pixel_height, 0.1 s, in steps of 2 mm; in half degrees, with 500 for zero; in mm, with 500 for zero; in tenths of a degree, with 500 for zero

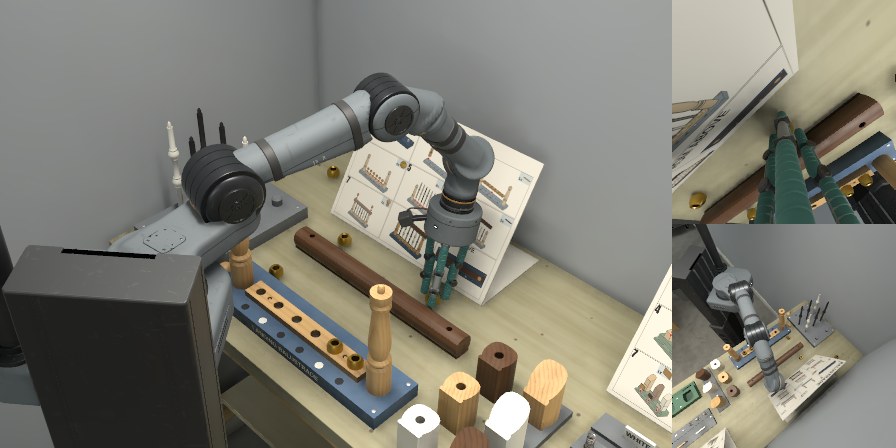R 179 1199 1281, -16 98 -13, 69 1 -73, 33. Base. Camera 2083, -1 63 78, 100 1 0

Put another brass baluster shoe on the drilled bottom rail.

R433293441500500500489 B500500500
